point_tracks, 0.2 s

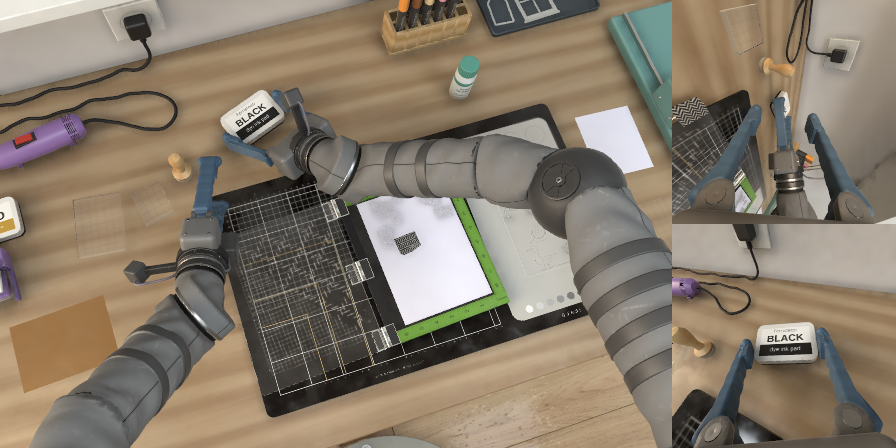R -134 -173 1091, -60 -39 69, 70 -67 23, 97. L -185 -54 974, -5 -68 74, 0 -74 -68, 70. Camera 1768, 3 -30 -95
0: (295.7, 141.7, 1.008)
1: (230.0, 142.6, 1.078)
2: (280.8, 98.2, 1.105)
10: (204.4, 242.5, 0.886)
11: (208.0, 162.9, 0.943)
12: (215.9, 209.4, 1.005)

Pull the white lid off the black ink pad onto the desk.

0: (295.7, 141.7, 1.008)
1: (233.8, 139.2, 1.080)
2: (277.1, 101.3, 1.103)
10: (204.3, 242.5, 0.886)
11: (207.9, 162.9, 0.943)
12: (215.8, 209.4, 1.005)
